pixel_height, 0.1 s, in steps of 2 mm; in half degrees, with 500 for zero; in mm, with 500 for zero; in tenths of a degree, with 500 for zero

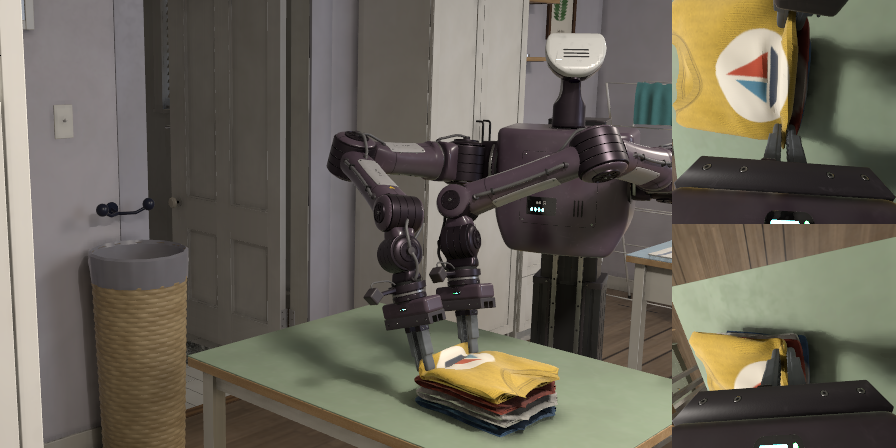R 171 569 1624, 23 94 -23, -67 33 66, 8. L 268 570 1728, 9 96 -28, -69 26 68, 7. Base. Camera 1455, 0 19 98, 100 -1 0

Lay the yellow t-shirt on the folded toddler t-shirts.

R424364442501500501497 L468346442501499500498 B500500500
